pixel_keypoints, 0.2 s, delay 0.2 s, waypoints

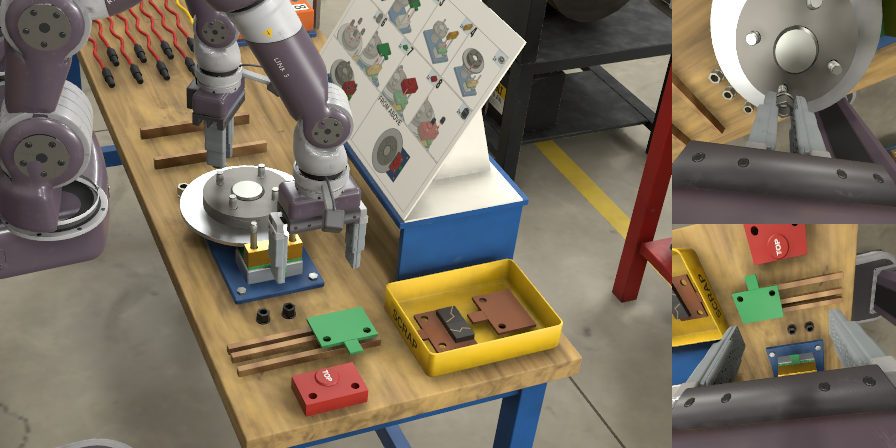R -26 51 1467, -6 80 59, -93 17 -32, 94. L -178 -108 1712, -6 80 60, -27 56 -78, 19. Base. Camera 1070, 6 -81 -59

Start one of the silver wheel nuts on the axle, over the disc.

R483443499519542500438567500 L383296503381402507386392499 B501500500
